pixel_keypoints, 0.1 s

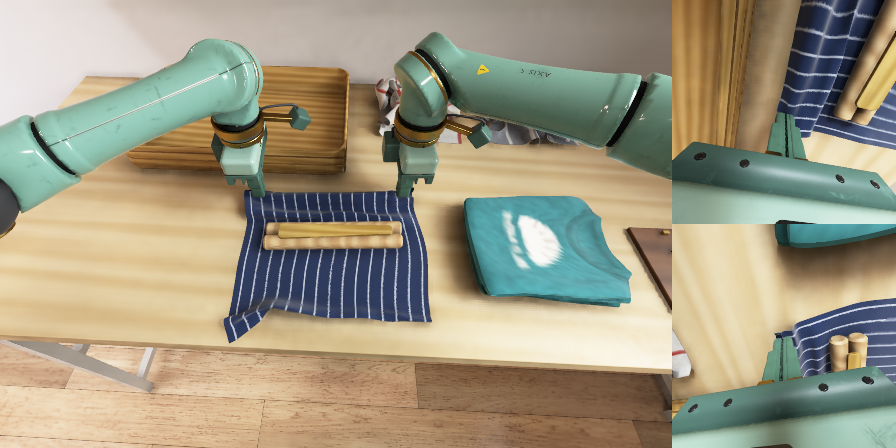R 116 -62 569, 1 56 83, 0 83 -56, 1. L -135 -61 569, -1 56 83, 1 83 -56, 1. Base. Head 3 54. Camera 1237, 0 -58 -81

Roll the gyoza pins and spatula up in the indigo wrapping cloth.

R581363475566438480567449486 L403364476420450486421439481 B500500500
